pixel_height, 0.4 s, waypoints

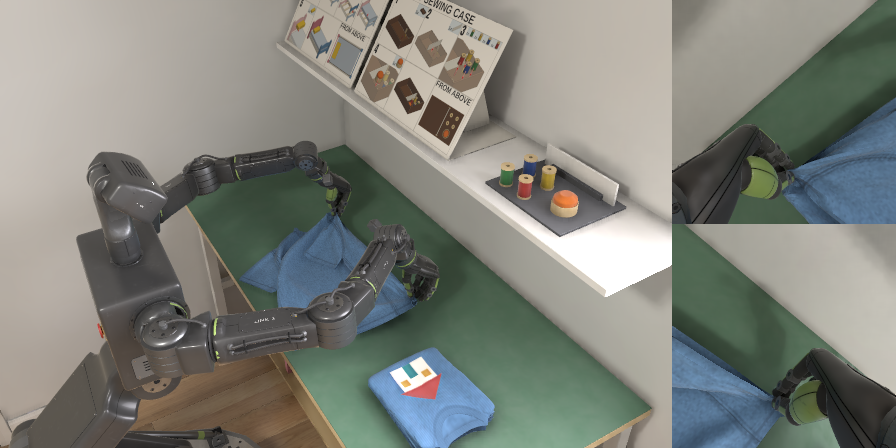R 132 1164 1293, -11 99 -6, 87 13 47, 0, tips 16 36 125, 22 48 125, 7 48 125, -12 47 122, -27 49 109. L -64 1165 1658, -13 99 -6, -88 -14 -46, 0, tips 15 -39 124, 21 -53 126, 4 -51 126, -12 -47 121, -27 -49 109. Base. Camera 1239, -3 59 81, 100 6 0

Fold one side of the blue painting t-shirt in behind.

R415292070499500501500t504537481i496480490m498490495r500501500l500500500 L337212069500500501501t505464481i498522489m501511494r500500500l500500500 B500500500
